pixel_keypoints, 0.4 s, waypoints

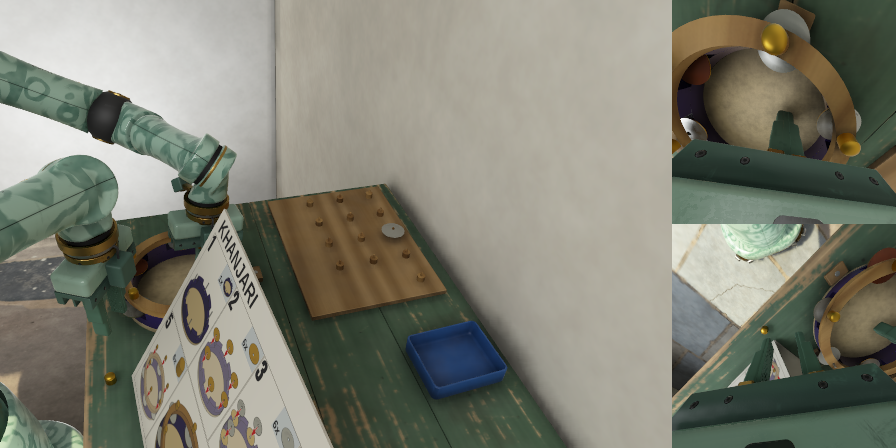R -309 125 759, -6 78 62, 20 -60 78, 32. L -224 84 944, -15 84 53, 88 -13 45, 0. Base. Camera 676, 6 -78 -62

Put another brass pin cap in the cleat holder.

R275496562287611558295573555 L371489506375576505364579505 B500500500
